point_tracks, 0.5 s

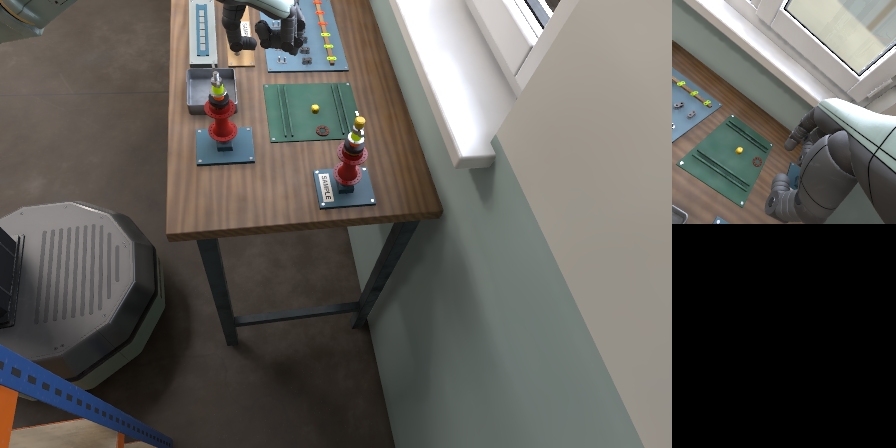R -116 -293 734, -5 51 86, 98 -16 15, 26, tips 22 31 129, 19 100 147, 8 52 90, -14 49 80. Base. Camera 1467, 13 -52 -85
0: (259.1, -22.5, 0.631)
1: (252.3, 49.6, 0.731)
2: (279.5, 47.0, 0.738)
3: (0.022, 0.031, 0.129)
4: (0.019, 0.100, 0.147)
5: (0.008, 0.052, 0.090)
6: (-0.014, 0.049, 0.080)
base: (0.000, 0.000, 0.000)

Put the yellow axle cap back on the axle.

0: (319.9, -3.3, 0.719)
1: (305.0, 58.4, 0.817)
2: (327.1, 57.3, 0.825)
4: (0.022, 0.089, 0.130)
5: (0.008, 0.052, 0.091)
6: (-0.014, 0.049, 0.081)
